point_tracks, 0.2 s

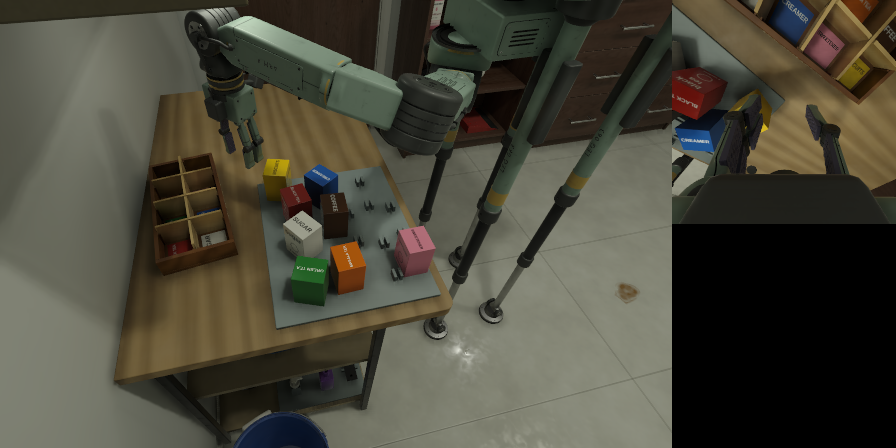R -201 -155 780, -1 66 75, -82 -44 37, 57. Base. Camera 1410, 1 -66 -75
0: (229.2, 98.3, 0.690)
1: (253.9, 156.8, 0.766)
2: (227.7, 143.5, 0.794)
base: (0.000, 0.000, 0.000)

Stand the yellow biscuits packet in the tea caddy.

0: (249.7, 99.8, 0.687)
1: (277.5, 155.2, 0.769)
2: (241.5, 147.6, 0.785)
